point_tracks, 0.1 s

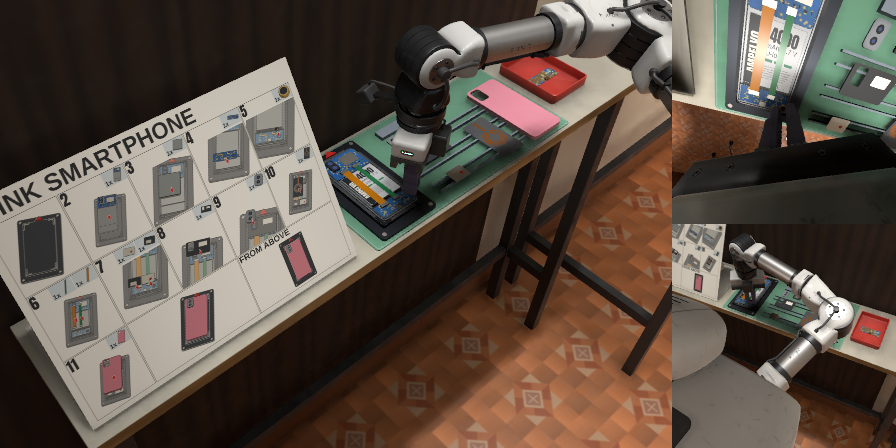R 115 -63 1066, -1 68 74, 34 -69 64, 8. Base. Camera 783, 1 -68 -74
0: (418.1, 119.8, 0.978)
1: (408.2, 187.9, 1.057)
2: (413.2, 175.8, 1.075)
base: (0.000, 0.000, 0.000)

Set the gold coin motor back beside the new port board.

0: (416.8, 126.0, 0.979)
1: (407.1, 193.7, 1.058)
2: (411.9, 181.6, 1.076)
